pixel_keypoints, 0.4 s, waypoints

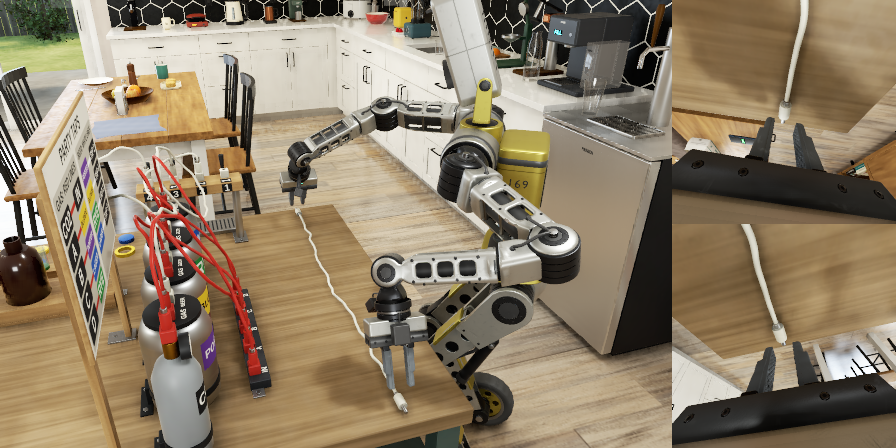R -127 -76 1761, -10 62 78, -96 14 -24, 25. L 121 294 1017, 10 99 3, 98 -10 16, 27. Base. Camera 1535, -2 -89 -45

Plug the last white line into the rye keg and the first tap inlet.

R464443510468478509456481509 L557663512573752514550758515 B500500500
